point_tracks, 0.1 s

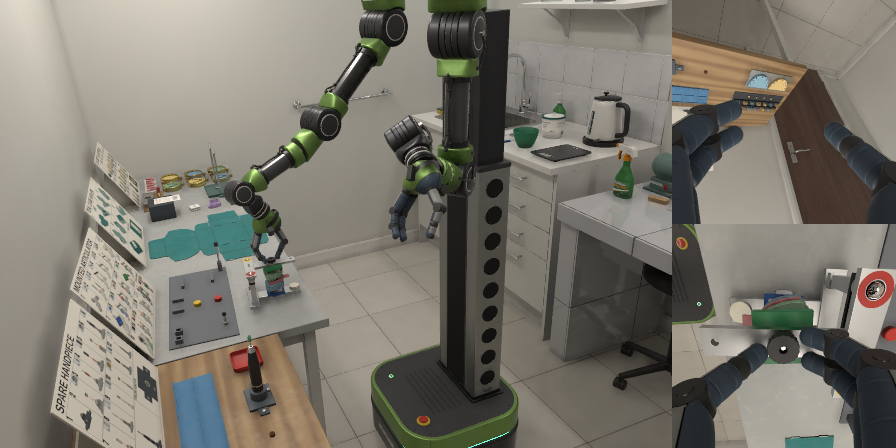R -206 101 1719, 6 92 39, -92 20 -33, 26, tips 0 -22 145, 12 21 147, -12 21 147. L 163 17 1126, -17 97 -20, 63 -5 -78, 67, tips 0 42 145, 12 -42 147, -12 -41 147. Base. Camera 1705, -8 -91 -40
0: (265.3, 219.8, 1.672)
1: (276.6, 253.3, 1.726)
2: (262.5, 256.6, 1.711)
3: (0.000, -0.022, 0.145)
4: (0.012, 0.021, 0.147)
5: (-0.012, 0.021, 0.147)
10: (421.8, 175.9, 1.150)
11: (429.9, 230.2, 1.092)
12: (398.7, 231.9, 1.159)
13: (0.000, 0.042, 0.145)
14: (0.012, -0.042, 0.147)
15: (-0.012, -0.041, 0.147)
base: (0.000, 0.000, 0.000)

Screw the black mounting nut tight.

0: (264.8, 219.8, 1.672)
1: (274.6, 251.7, 1.737)
2: (265.0, 257.9, 1.701)
10: (421.8, 175.7, 1.150)
11: (430.1, 230.0, 1.092)
12: (398.8, 231.7, 1.160)
15: (-0.012, -0.042, 0.147)
